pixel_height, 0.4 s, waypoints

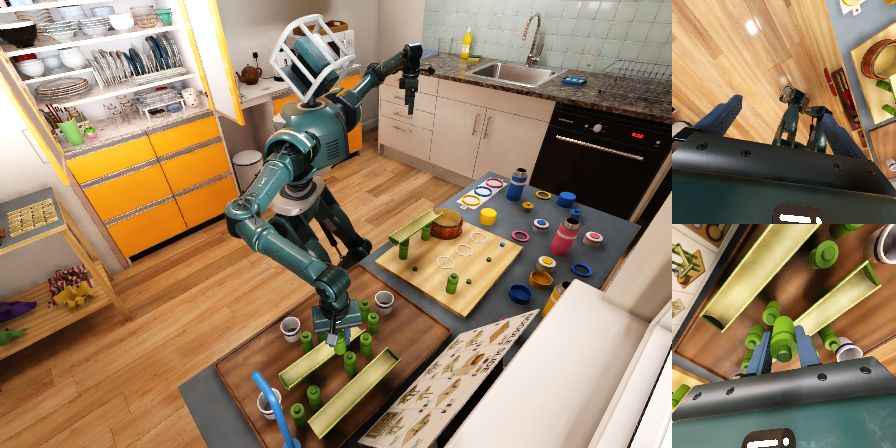R -40 750 484, 1 100 0, -99 1 -16, 30. L 277 508 1425, 0 100 -1, -5 -1 -100, 110. Base. Camera 896, -4 62 79, 100 6 0

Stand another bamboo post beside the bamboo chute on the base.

R370299148501477500494 L408106388 B500500500
